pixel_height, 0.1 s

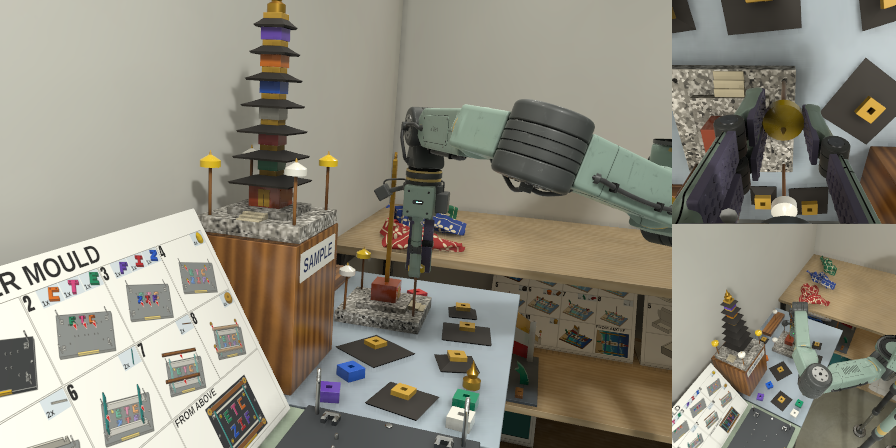R 162 297 1073, 0 100 0, -29 0 -96, 28. Base. Camera 427, 1 21 98, 100 -5 0

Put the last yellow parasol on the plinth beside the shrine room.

R416265126500500501494 B500500500
